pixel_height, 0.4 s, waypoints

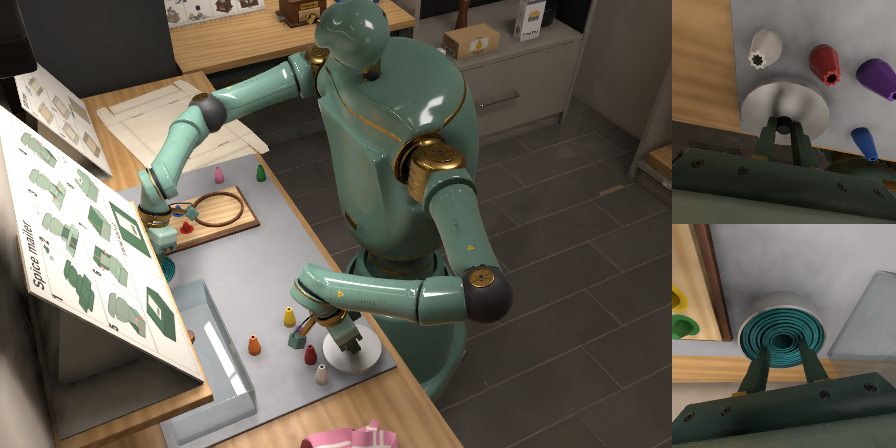R -414 1021 988, -23 94 -24, 73 0 -69, 39. L 27 1042 805, 31 94 16, -44 -1 90, 21. Base. Camera 1084, 0 67 74, 100 0 0

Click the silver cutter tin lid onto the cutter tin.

R146254088504489496500 L349323079500484499480 B500500500
